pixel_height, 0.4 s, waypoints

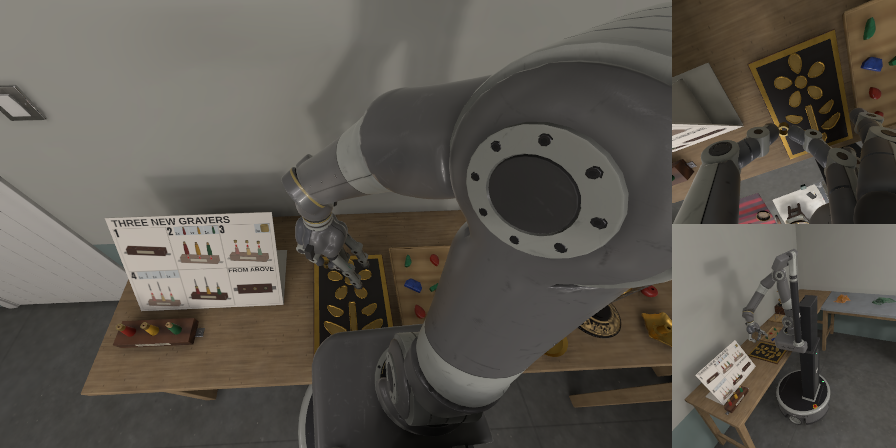R -26 635 339, 6 100 -1, 94 -6 -35, 11, tips 0 -19 176, 30 94 176, 0 15 178, -30 96 176. Base. Head -6 54. Camera 834, 0 81 58, 100 0 0

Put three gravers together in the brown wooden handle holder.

R261280195499457501489t500507498i500500500m500491497r500500500 B500500500 E500500
